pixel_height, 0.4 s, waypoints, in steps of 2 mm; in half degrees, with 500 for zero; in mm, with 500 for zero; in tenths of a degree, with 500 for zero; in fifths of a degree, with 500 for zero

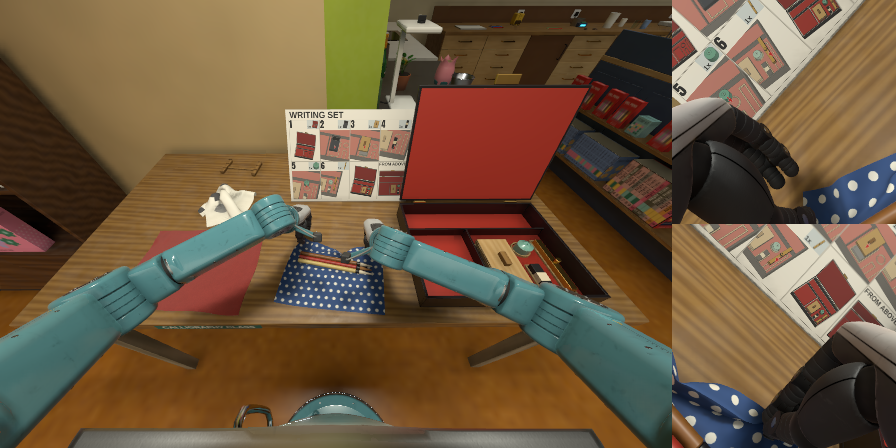R 93 522 375, 0 99 14, 3 -14 99, 0, tips 11 40 125, 18 45 124, 4 49 126. L -92 508 407, 0 100 4, -13 4 -99, 28, tips 15 -25 124, 21 -68 125, 4 -68 125. Base. Head 0 49. Camera 1363, 0 75 66, 100 0 0

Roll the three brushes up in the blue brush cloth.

Rt505519493i502491496m501492496 L303233427500500500499i500499500m500500500 B500500500
